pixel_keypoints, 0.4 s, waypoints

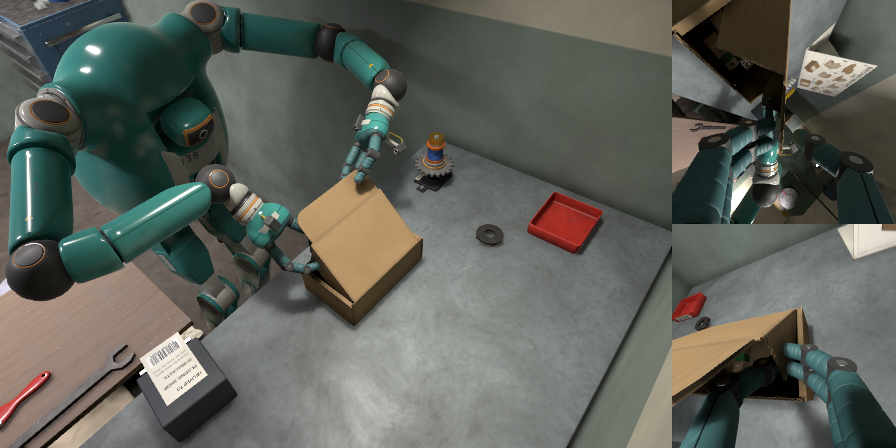R -41 72 843, 76 62 21, -58 78 -23, 0, tips 0 -7 144, 12 6 145, -12 9 145. L 38 -88 867, -33 89 -32, 39 -18 -90, 19, tips 0 18 144, 12 -17 146, -12 -19 146. Base. Camera 1614, -10 -68 -72

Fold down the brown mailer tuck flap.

R429498500481549501475561501t500524484i500488496m500480490 L537359500521430505515436496t500495501i500505501m500504501 B500500500
